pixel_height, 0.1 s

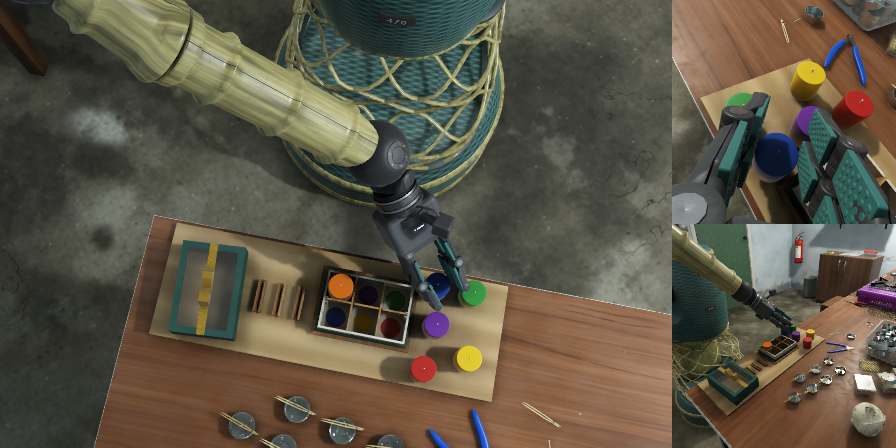R 153 1154 198, 43 65 -63, -83 0 -56, 35. Camera 1236, 0 97 24, 100 0 0

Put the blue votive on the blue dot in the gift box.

R440280111500500500496
